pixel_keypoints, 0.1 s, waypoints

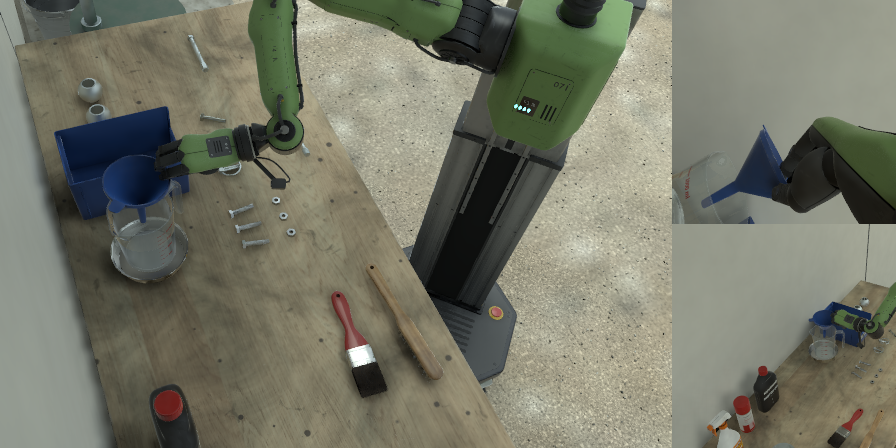R -300 -90 1179, -81 23 55, -54 8 -83, 0, tips 15 39 124, 20 53 125, 4 53 125, -13 51 122. Camera 1173, 10 -57 -81

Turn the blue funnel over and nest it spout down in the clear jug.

R375411523335440522327440523t499521491i500488495m500496498r500498499
